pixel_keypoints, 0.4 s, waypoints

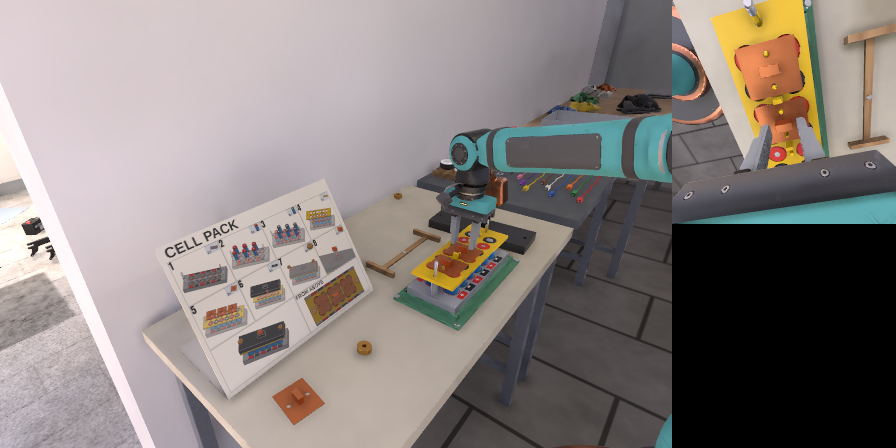R 307 41 943, 4 89 46, -73 -28 62, 35. Base. Camera 605, -5 -88 -46

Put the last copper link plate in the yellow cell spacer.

R589466367598551368572535383 B500500500
